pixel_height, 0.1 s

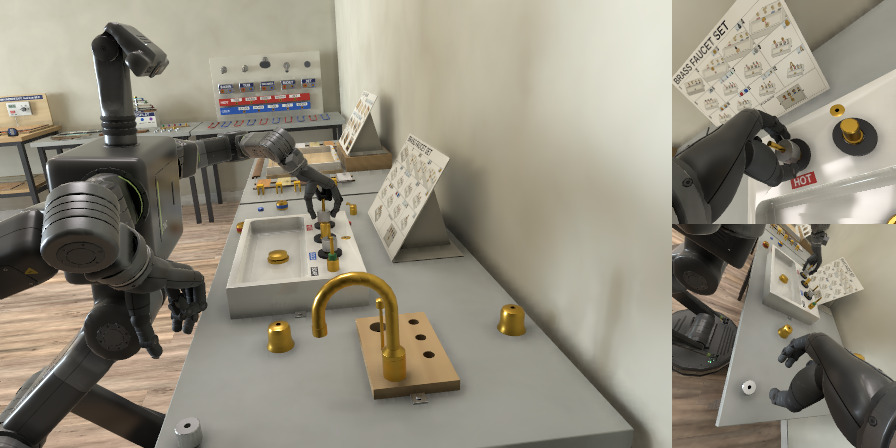R -246 340 560, 1 100 1, 30 -1 95, 42, tips 15 18 124, 24 76 125, 6 76 125, -10 40 66, -22 39 60. L -60 404 1253, 0 100 -1, -97 -1 -24, 38, tips 15 -20 125, 23 -73 126, 7 -73 125, -10 -40 66, -22 -39 60. Base. Camera 519, -2 33 94, 100 6 0

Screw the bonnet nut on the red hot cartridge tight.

R168335178500500500499t500500500i500499500m500500500r500500500l500500500 L323212114502462500490t500495500i500505500m500505500r500500500l500500500 B500500500
